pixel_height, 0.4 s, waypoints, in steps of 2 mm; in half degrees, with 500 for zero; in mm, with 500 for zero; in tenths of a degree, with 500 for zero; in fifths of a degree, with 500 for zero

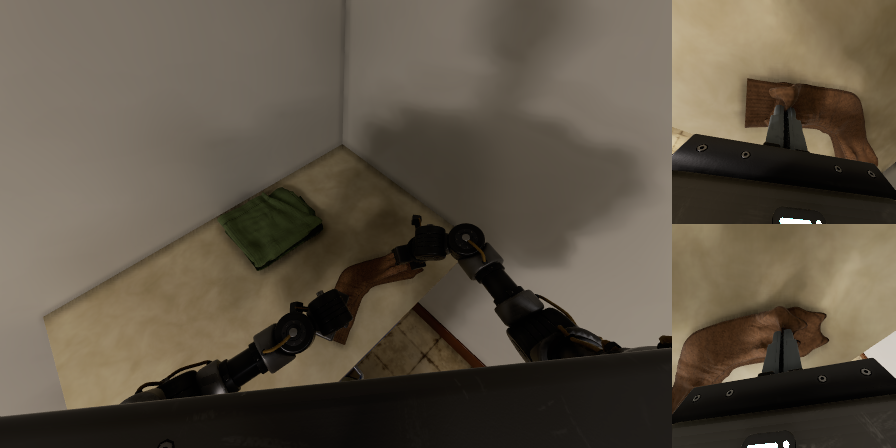R 211 770 407, -7 95 31, 97 0 23, 2. L -8 769 228, 2 97 25, 38 -24 89, 4. Base. Head -5 55. Camera 1628, 0 82 57, 100 0 0

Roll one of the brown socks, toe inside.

R404264413488500497498 L335322413479500502502 B500500500
